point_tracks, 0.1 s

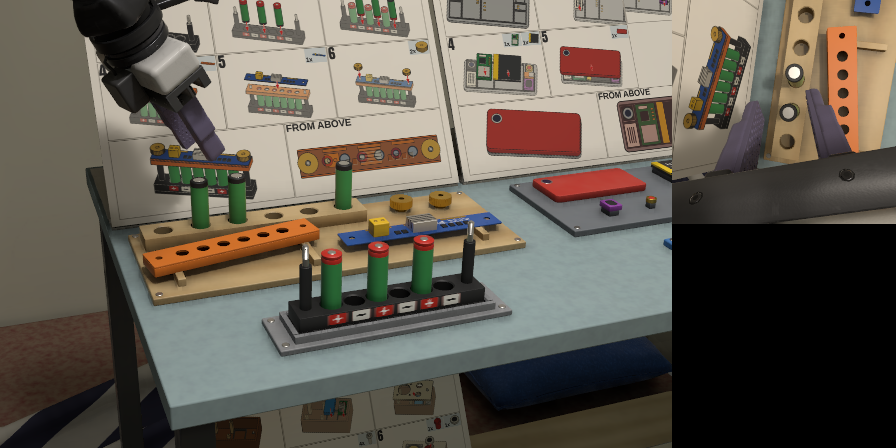R -139 -85 967, 37 67 64, 64 32 -70, 37. Base. Camera 438, 1 -91 -41
0: (138.2, 45.7, 0.890)
1: (182.4, 132.4, 0.987)
2: (212.9, 146.7, 0.948)
base: (0.000, 0.000, 0.000)

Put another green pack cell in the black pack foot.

0: (139.0, 50.9, 0.892)
1: (182.9, 136.9, 0.989)
2: (213.4, 151.4, 0.950)
base: (0.000, 0.000, -0.001)
